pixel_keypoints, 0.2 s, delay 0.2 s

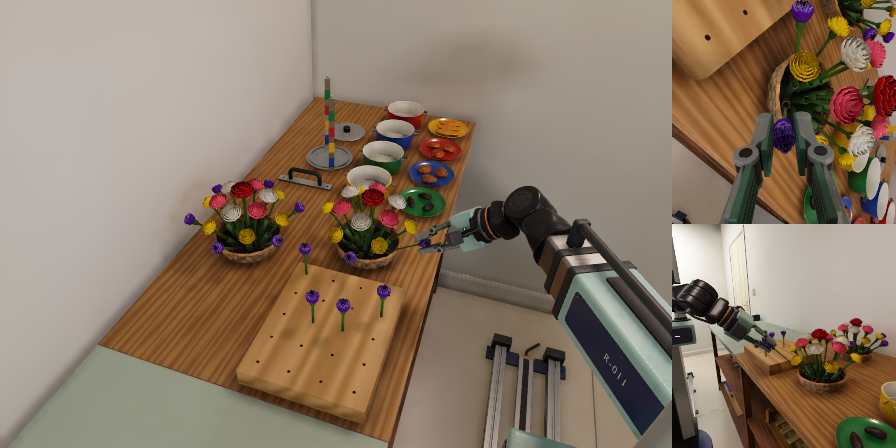R 185 39 1021, -69 27 67, -36 -93 0, 16. Camera 773, 1 -77 -64

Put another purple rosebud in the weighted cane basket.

R629506522583538520577518520
